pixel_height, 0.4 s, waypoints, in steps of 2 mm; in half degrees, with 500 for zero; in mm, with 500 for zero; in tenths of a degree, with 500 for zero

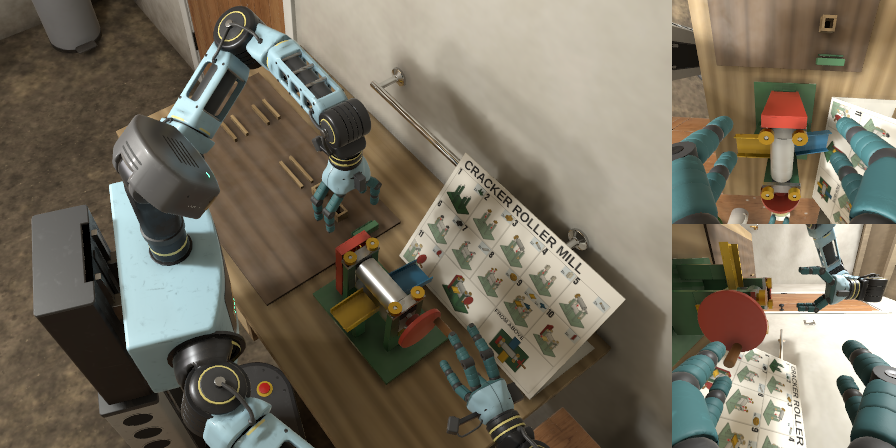R 211 1083 482, -42 -1 91, 0 -100 -1, 103, tips 18 -59 131, 19 60 131, -19 59 131, -19 -59 131. L 15 1024 751, 2 100 -5, 79 1 61, 91, tips 19 54 131, 19 -53 131, -19 -53 131, -19 53 131. Base. Camera 2119, 0 82 57, 100 1 0

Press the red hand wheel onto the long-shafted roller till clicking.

done
